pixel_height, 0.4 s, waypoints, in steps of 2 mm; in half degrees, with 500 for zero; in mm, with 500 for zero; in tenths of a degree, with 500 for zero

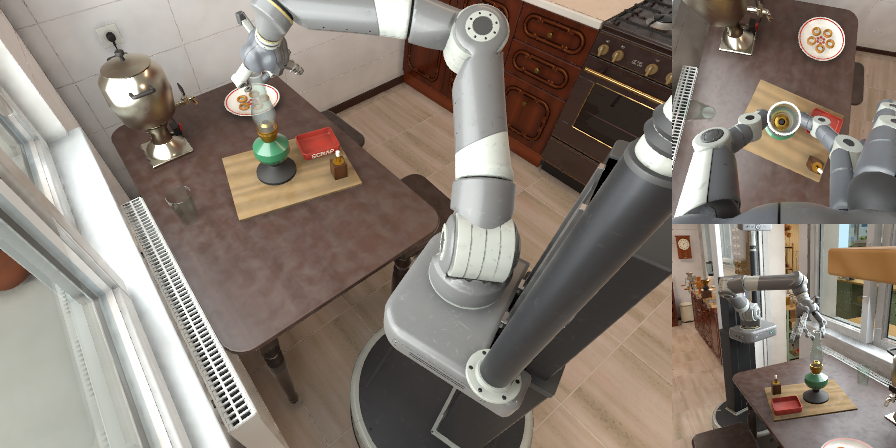R -237 564 948, -37 83 42, 75 -1 66, 33, tips 0 -30 176, 30 120 161, 0 27 178, -30 120 161. Base. Camera 1656, -4 78 63, 100 5 0

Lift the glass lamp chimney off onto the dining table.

R254069562500500500485t500524491i500487509m500465484r500487509 B500500500
